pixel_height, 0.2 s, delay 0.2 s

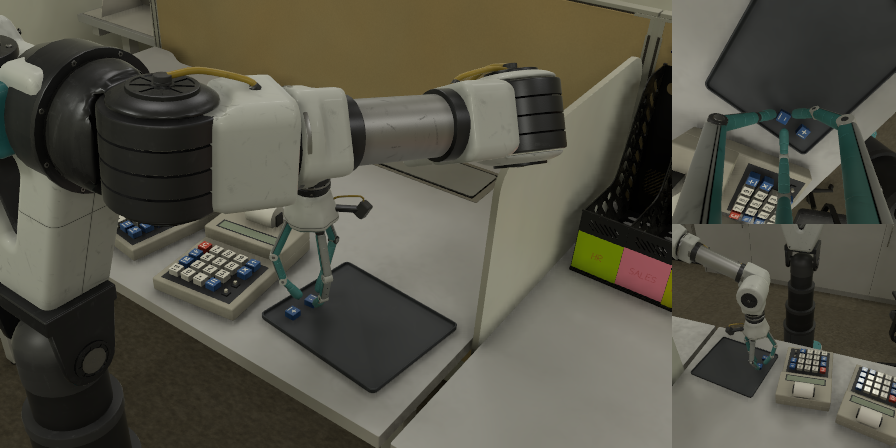R -31 794 1004, 0 100 0, -57 0 -82, 28, tips 0 -20 199, 18 10 199, -18 10 199. Camera 821, 1 55 84, 100 -1 0

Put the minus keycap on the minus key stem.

R311297017500500500477t500506499i493496498m507496498
